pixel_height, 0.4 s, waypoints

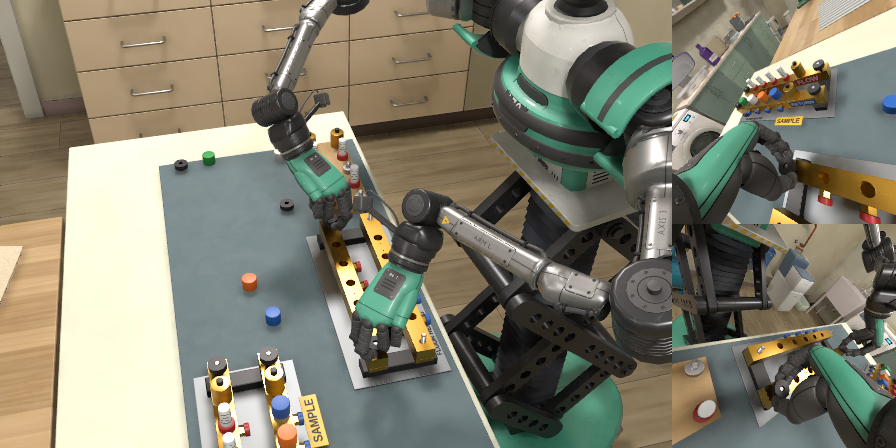R -15 869 1043, 0 100 2, 77 1 -63, 19, tips 15 30 124, 24 62 126, 7 65 126, -10 40 61, -21 40 55. L 54 868 751, 1 100 0, 60 -1 80, 19, tips 16 -28 124, 24 -61 126, 6 -64 125, -9 -40 62, -20 -39 56. Base. Camera 945, 0 65 76, 100 0 0

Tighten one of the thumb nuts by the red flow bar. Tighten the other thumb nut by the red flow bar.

R328216077500589502485t502516495i498493498m499490497r500501496l500501497 L374341077501590500485t500483495i499508497m499507497r499500496l500499497 B500500500
